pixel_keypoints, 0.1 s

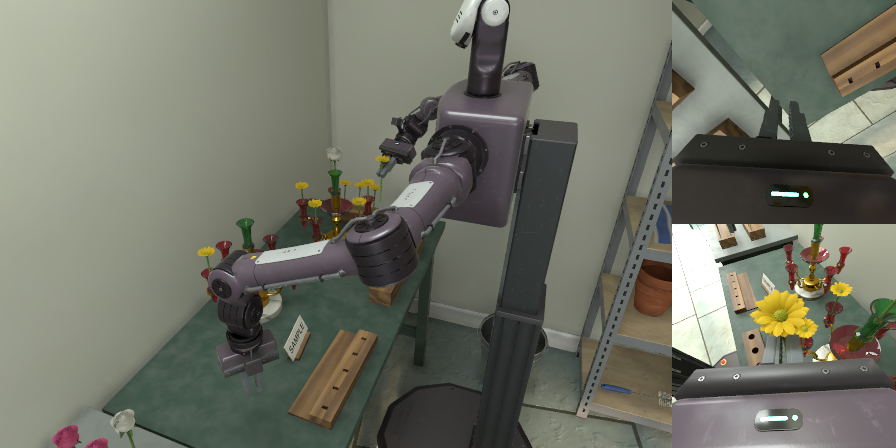R 146 -163 1549, -57 77 -29, -74 -32 59, 5. L -171 336 1002, 3 86 51, 90 -24 36, 12. Base. Camera 984, -3 -86 -51

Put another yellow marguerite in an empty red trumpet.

R562367476545410474536406478 L410676500 B500500500
